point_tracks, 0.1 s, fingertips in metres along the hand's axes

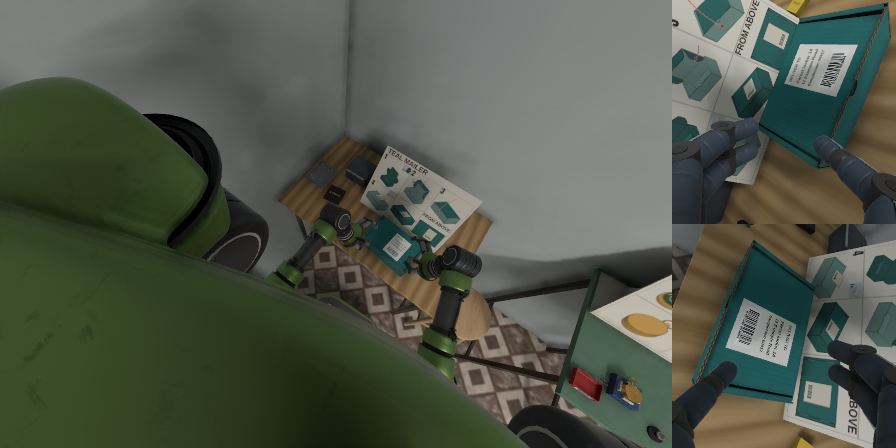R 283 103 836, -16 -29 94, 30 -93 -24, 79, tips 0 -50 146, 12 45 147, -12 46 147. L 133 35 874, 69 -4 72, -27 91 31, 47, tips 0 35 146, 12 -30 147, -12 -30 147. Base. Camera 974, 0 -42 -91
0: (428.5, 265.8, 0.723)
1: (405.9, 262.3, 0.848)
2: (415.8, 238.7, 0.825)
3 thumb: (0.000, -0.050, 0.146)
4 index: (0.012, 0.045, 0.147)
5 middle: (-0.012, 0.046, 0.147)
10: (349.2, 234.4, 0.787)
11: (366.3, 239.7, 0.884)
12: (371.8, 224.1, 0.863)
13 thumb: (0.000, 0.035, 0.146)
14 index: (0.012, -0.030, 0.147)
15 middle: (-0.012, -0.030, 0.147)
base: (0.000, 0.000, 0.000)

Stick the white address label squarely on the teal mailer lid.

0: (436.3, 278.3, 0.683)
1: (413.9, 269.5, 0.811)
2: (425.9, 246.7, 0.779)
3 thumb: (0.000, -0.048, 0.146)
4 index: (0.012, 0.046, 0.147)
10: (347.1, 233.5, 0.771)
11: (363.8, 238.1, 0.871)
12: (369.6, 223.1, 0.849)
13 thumb: (0.000, 0.031, 0.146)
15 middle: (-0.012, -0.030, 0.146)
